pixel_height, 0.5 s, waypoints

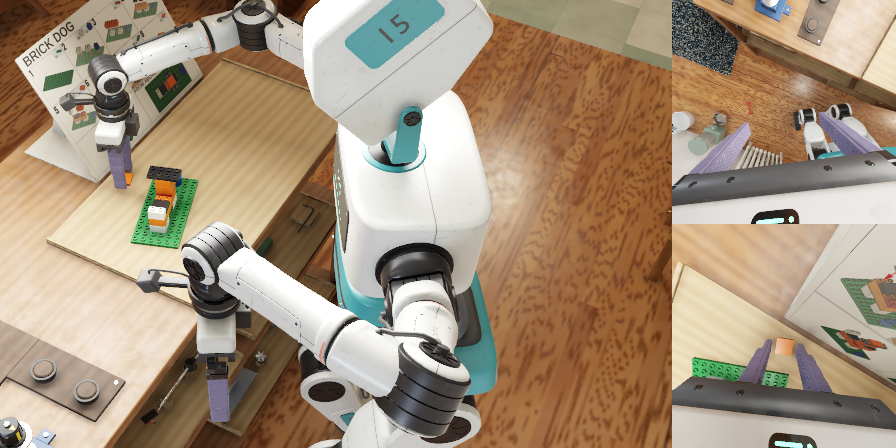R -360 1308 1313, 0 100 0, 5 0 100, 46. L -94 1069 685, 0 100 0, -8 0 100, 128. Base. Camera 1338, 5 74 67, 100 -7 0

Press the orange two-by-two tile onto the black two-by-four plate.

R123175022500500500460 L219370268
